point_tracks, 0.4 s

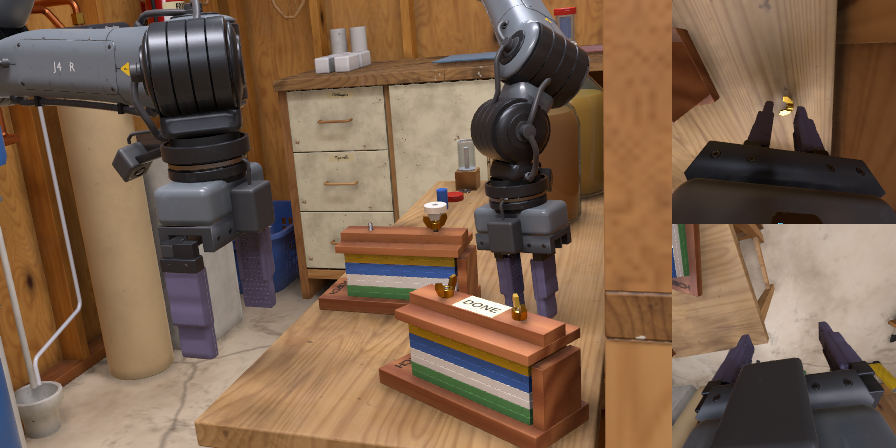R -89 78 643, 10 96 27, -36 29 -89, 94. L 227 96 887, 17 96 21, 72 3 -69, 30. Base. Camera 1111, -10 -96 -27
0: (209.3, 176.6, 0.610)
1: (260.4, 290.3, 0.693)
2: (194.2, 344.2, 0.592)
10: (517.9, 205.7, 0.862)
11: (549.7, 307.6, 0.870)
12: (510.9, 303.1, 0.905)
base: (0.000, 0.000, 0.000)

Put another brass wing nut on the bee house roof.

0: (209.5, 176.9, 0.610)
1: (260.6, 290.6, 0.693)
2: (194.4, 344.5, 0.592)
10: (521.5, 220.8, 0.865)
11: (554.4, 322.1, 0.872)
12: (515.5, 317.7, 0.907)
